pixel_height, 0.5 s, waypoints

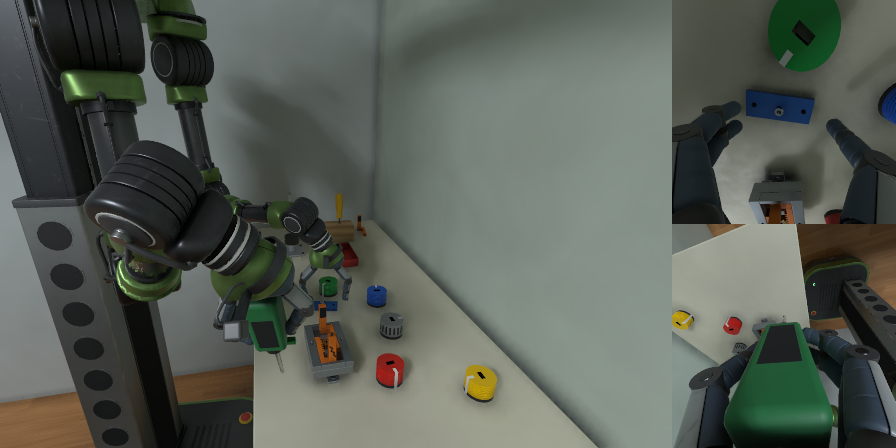R -89 282 380, 3 93 38, -100 5 -4, 36, tips 0 -27 145, 12 26 146, -12 26 146. L -32 494 809, -5 100 1, 100 5 -1, 94, tips 0 57 145, 12 -54 146, -12 -54 147. Base. Camera 538, 0 34 94, 100 0 0

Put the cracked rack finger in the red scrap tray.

R269326256500500500485t500528489i500475491m500476492 L344283133514444522499t500499500i500499500m500499500 B500500500
